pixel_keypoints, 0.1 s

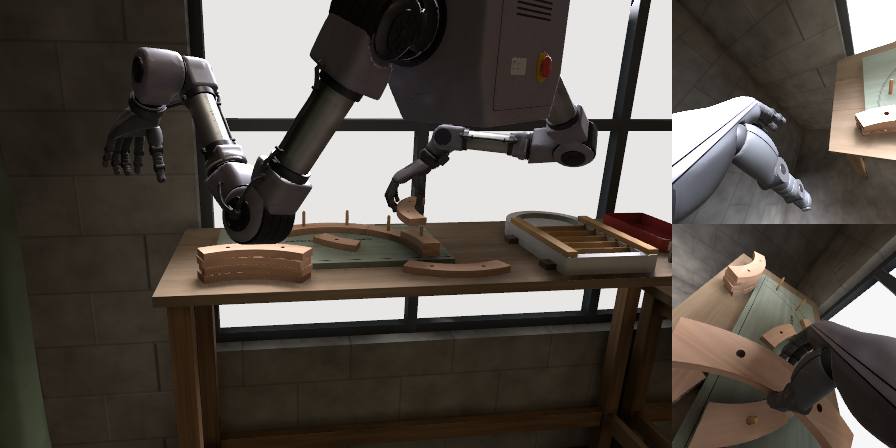R 195 -47 1459, -1 96 28, -99 -5 12, 44, tips 15 16 124, 23 75 125, 5 75 126, -13 75 122, -33 69 109. L -379 -102 1031, -1 96 29, 73 21 -65, 96, tips 15 12 123, 26 -105 124, 5 -106 125, -16 -106 122, -40 -102 103. Base. Camera 493, 1 -96 -29

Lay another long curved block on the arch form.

R561408520566471515550468525t502518497i499491498m500494499r500498500l500500500 L305331500 B500500500
